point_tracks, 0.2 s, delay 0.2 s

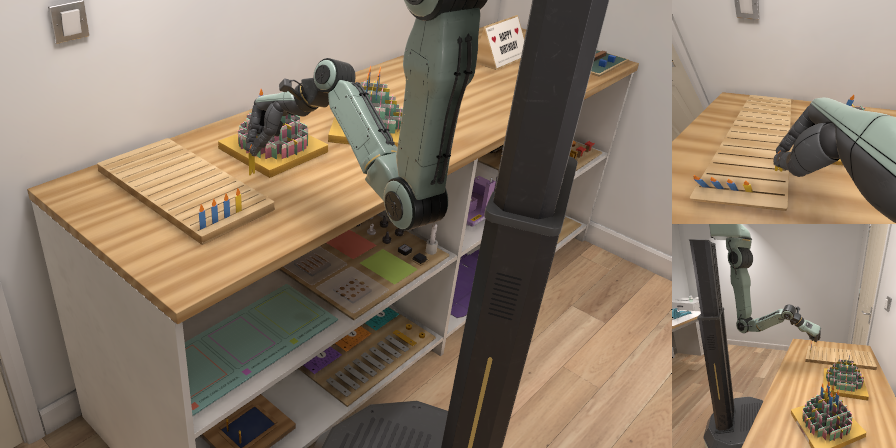R -190 -179 1598, -46 85 25, -54 -50 68, 0, tips 19 46 149, 22 63 150, 8 53 80, -13 49 72. Base. Camera 914, 4 -83 -56
0: (275.3, 98.0, 1.568)
1: (254.2, 146.8, 1.591)
2: (250.2, 143.1, 1.605)
3: (0.019, 0.046, 0.149)
4: (0.022, 0.063, 0.150)
5: (0.008, 0.053, 0.080)
6: (-0.013, 0.049, 0.072)
base: (0.000, 0.000, 0.000)

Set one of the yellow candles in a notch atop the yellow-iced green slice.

0: (280.1, 68.8, 1.622)
1: (259.9, 116.5, 1.644)
2: (255.8, 113.2, 1.658)
3: (0.020, 0.052, 0.147)
4: (0.023, 0.058, 0.149)
6: (-0.013, 0.050, 0.072)
